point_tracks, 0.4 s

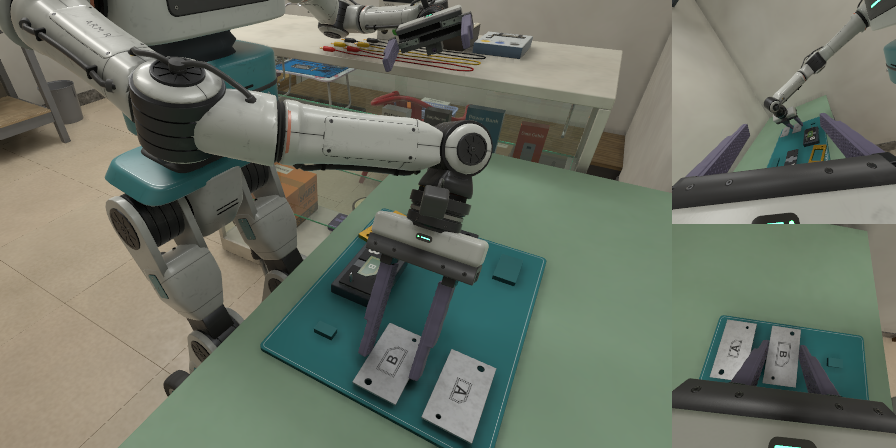R 68 161 503, -27 96 12, -86 -30 41, 55. L 159 -307 735, -24 63 -74, -90 13 41, 128. Base. Camera 457, -1 -81 -59
0: (420.0, 261.7, 0.489)
1: (420.1, 368.1, 0.488)
2: (363.7, 341.8, 0.519)
10: (429.0, 31.5, 0.823)
11: (384.6, 62.9, 0.765)
12: (467.1, 37.6, 0.704)
base: (0.000, 0.000, 0.000)

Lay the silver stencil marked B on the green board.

0: (421.0, 255.3, 0.483)
1: (418.6, 361.9, 0.483)
2: (366.1, 337.7, 0.512)
